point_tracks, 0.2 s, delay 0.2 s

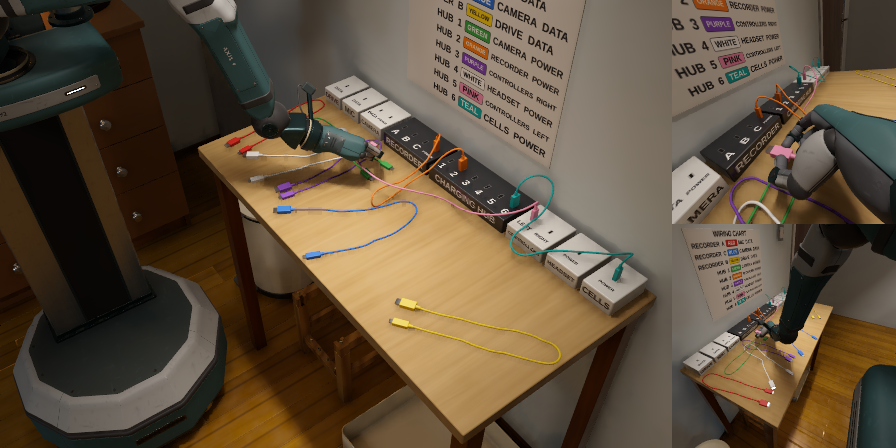R 76 -161 1414, 57 4 82, 73 45 -52, 5, tips 18 33 106, 18 60 109, 6 45 63. Base. Camera 897, -5 -73 -68
0: (338.9, 140.0, 1.315)
1: (366.1, 145.7, 1.421)
2: (374.9, 150.3, 1.407)
3: (0.018, 0.033, 0.106)
4: (0.018, 0.060, 0.109)
5: (0.006, 0.045, 0.063)
base: (0.000, 0.000, 0.000)

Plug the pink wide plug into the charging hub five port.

0: (338.9, 139.8, 1.316)
1: (367.0, 146.1, 1.420)
2: (374.1, 149.7, 1.409)
3: (0.018, 0.037, 0.104)
4: (0.019, 0.054, 0.106)
base: (0.003, 0.000, 0.030)
